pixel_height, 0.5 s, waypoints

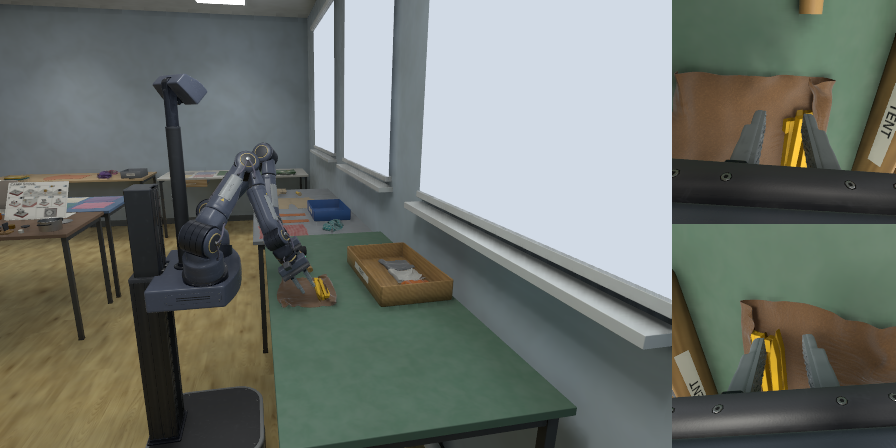R -108 613 1428, 49 86 10, -85 50 -17, 35. L -157 614 1662, 49 86 10, 85 -50 18, 34. Base. Camera 688, 0 25 97, 100 0 0

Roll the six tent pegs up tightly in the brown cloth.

R321294038507499464496 L313272037506501470495 B500500500
